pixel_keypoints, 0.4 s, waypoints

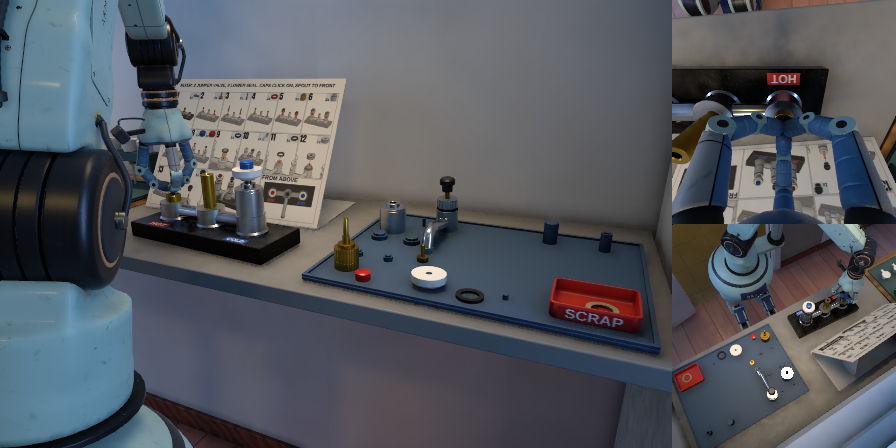R -298 -60 900, 2 95 32, -50 -27 82, 2, tips 0 -10 132, 7 4 132, -8 4 132. Base. Camera 308, -2 -95 -32

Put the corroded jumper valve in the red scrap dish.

R327317478337421482335418477t500503498i496498497m505498497 B500500500
